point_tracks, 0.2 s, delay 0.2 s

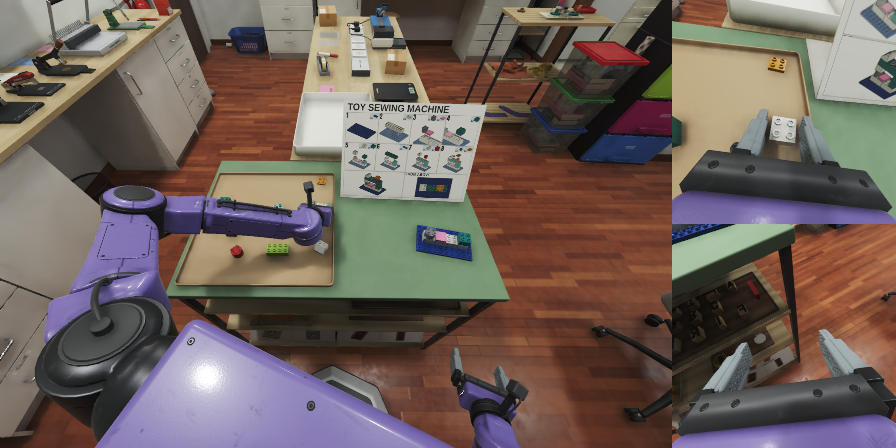R 351 350 626, 32 -27 91, 92 31 -23, 94. L -48 -57 821, 13 -31 94, 99 13 -9, 45. Base. Head 23 54. Camera 1432, 0 -59 -81
0: (486.3, 408.5, 0.517)
1: (451.9, 353.4, 0.640)
2: (499.9, 373.7, 0.613)
10: (312.5, 216.0, 0.708)
11: (330.0, 206.8, 0.818)
12: (310.6, 204.3, 0.824)
base: (0.000, 0.000, 0.000)
head: (0.401, 0.938)

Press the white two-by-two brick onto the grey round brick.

10: (312.3, 215.9, 0.705)
11: (329.5, 206.6, 0.815)
12: (311.0, 204.3, 0.821)
